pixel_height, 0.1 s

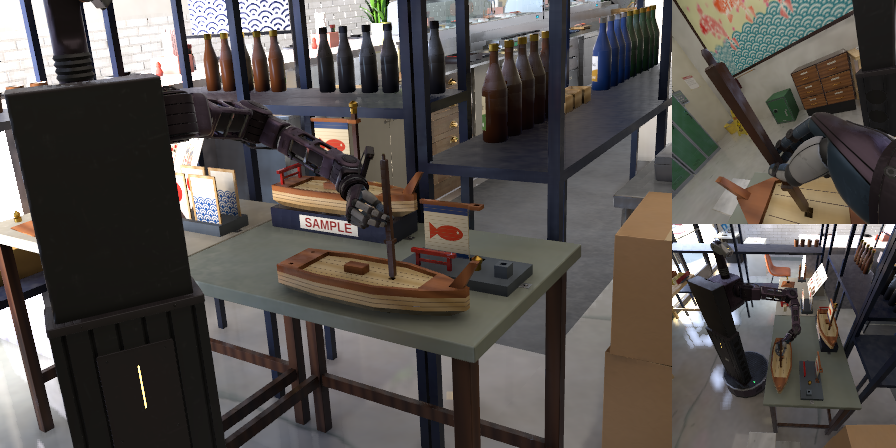R 64 439 1383, 72 42 -55, -60 0 -80, 8, tips 13 27 105, 21 46 106, 5 47 106, -9 36 47, -18 35 43. Base. Camera 629, -3 30 95, 100 8 0

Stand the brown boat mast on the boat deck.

R384220184500501500492t502512496i498494498m500495498r500500500l500500500 B500500500
